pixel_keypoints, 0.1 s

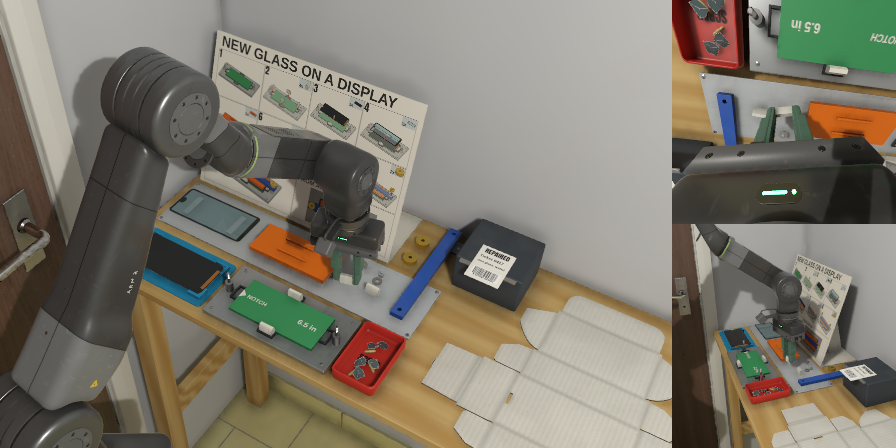R 19 84 1362, 0 72 69, -94 -22 24, 23. Camera 1051, 2 -72 -69

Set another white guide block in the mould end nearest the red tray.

R508497490514575493502573488
